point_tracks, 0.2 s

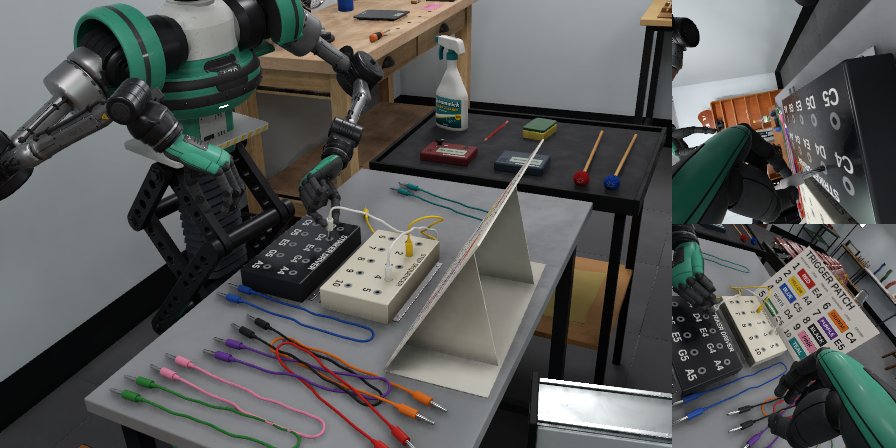R -202 -33 1198, 6 88 47, 100 -9 2, 18, tips 15 30 124, 21 63 125, 4 63 125, -12 64 122, -27 66 109. L -16 -8 1449, 32 84 -44, 93 -21 29, 2, tips 14 -34 124, 16 -57 125, 6 -45 63, -10 -43 56, -22 -42 51. Base. Camera 1550, -7 -89 -46
0: (204.5, 136.7, 1.143)
1: (203.9, 204.5, 1.198)
2: (226.5, 202.6, 1.199)
3: (0.015, 0.030, 0.124)
4: (0.021, 0.063, 0.125)
5: (0.004, 0.063, 0.125)
6: (-0.012, 0.064, 0.122)
7: (-0.027, 0.066, 0.109)
10: (309.3, 171.5, 1.502)
11: (332.3, 217.8, 1.452)
12: (322.1, 220.0, 1.446)
13: (0.014, -0.034, 0.124)
14: (0.016, -0.057, 0.125)
15: (0.006, -0.045, 0.063)
16: (-0.010, -0.043, 0.056)
17: (-0.022, -0.042, 0.051)
base: (0.000, 0.000, 0.000)

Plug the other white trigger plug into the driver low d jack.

0: (204.6, 136.7, 1.143)
1: (204.0, 204.5, 1.198)
2: (226.6, 202.6, 1.199)
10: (310.3, 168.9, 1.502)
11: (332.5, 215.3, 1.452)
12: (323.2, 217.2, 1.446)
13: (0.016, -0.050, 0.119)
14: (0.018, -0.043, 0.120)
15: (0.006, -0.045, 0.062)
17: (-0.021, -0.042, 0.051)
